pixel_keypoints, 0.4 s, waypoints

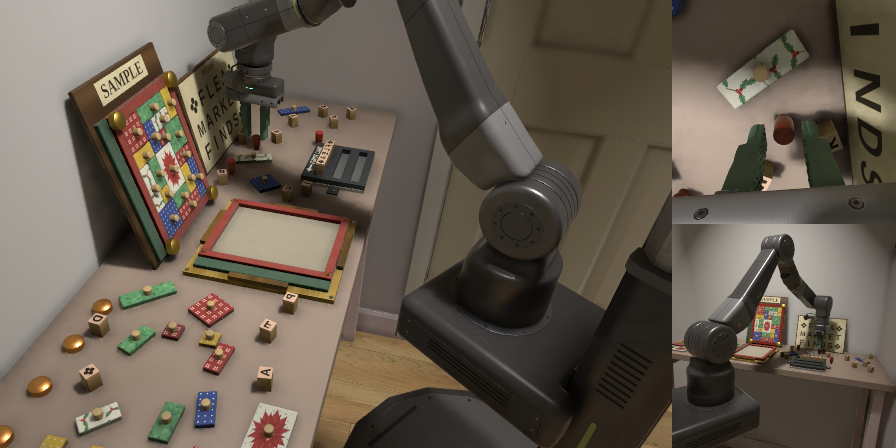R -171 -196 1163, -7 81 58, -95 -23 21, 27. Camera 575, 7 -81 -58

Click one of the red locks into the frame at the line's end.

R419289507
